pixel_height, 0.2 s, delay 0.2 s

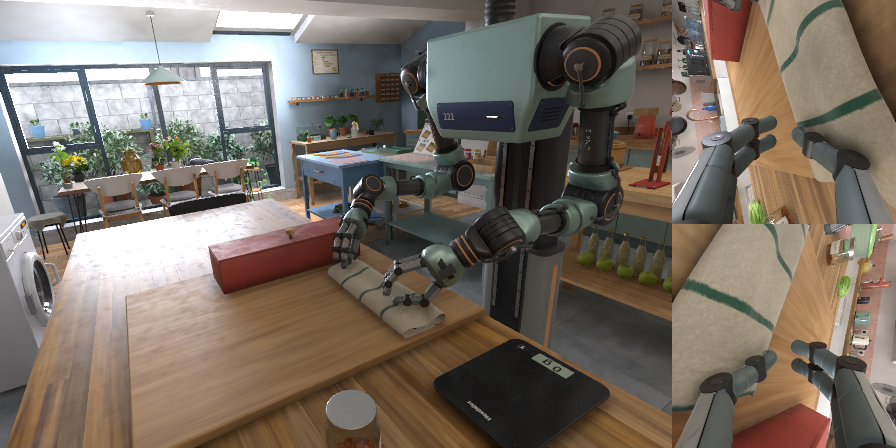R -7 381 867, -35 56 -75, -24 -83 -51, 15, tips 0 -16 146, 12 16 146, -12 15 147. L 95 383 683, -82 56 11, 55 83 -7, 16, tips 0 17 145, 12 -16 147, -12 -16 147. Base. Camera 463, -2 31 95, 100 6 0

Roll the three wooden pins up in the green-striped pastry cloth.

R365253080499496500501t500499500i500501500m500500500 L419284079500505500501t500500501m500499500 B500500500
